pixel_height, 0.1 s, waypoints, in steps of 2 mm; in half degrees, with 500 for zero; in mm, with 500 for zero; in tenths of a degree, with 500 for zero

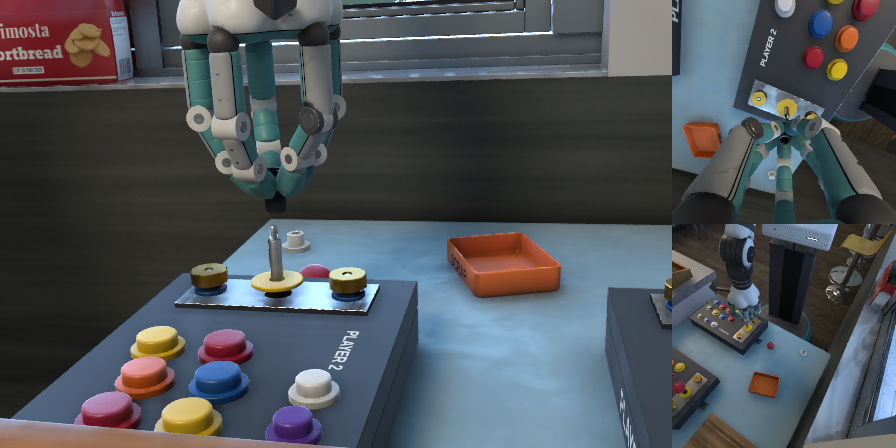R -48 113 514, 1 100 0, -72 0 69, 10, tips 0 -13 147, 13 -4 146, 8 11 147, -7 11 147, -12 -4 147. Base. Camera 1050, -1 28 96, 100 5 0

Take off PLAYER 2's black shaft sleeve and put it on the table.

R333146469500508500490t500506497i495501497m495495497r505493496l508503496 B499500500
